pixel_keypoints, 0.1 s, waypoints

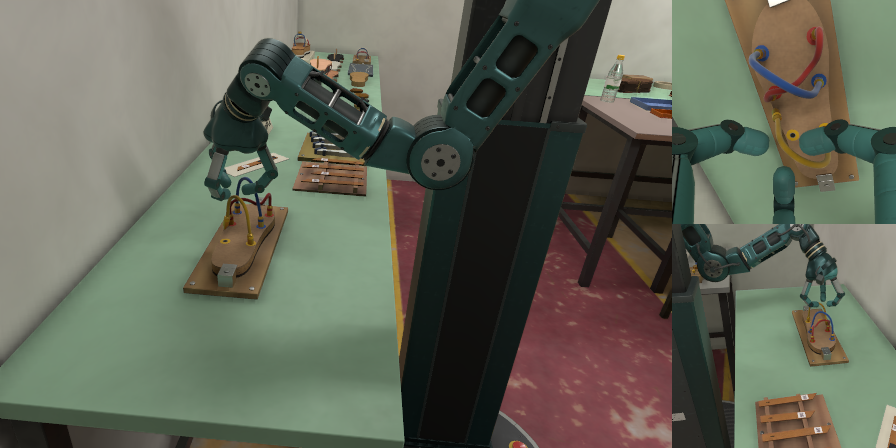R -177 -53 833, -17 84 51, 62 50 -60, 29, tips 0 -22 137, 20 11 137, -20 11 136. Base. Camera 458, 6 -88 -46

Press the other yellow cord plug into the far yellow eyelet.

R398353509385441508402462507t500499500i500500500m500499500 B500500500
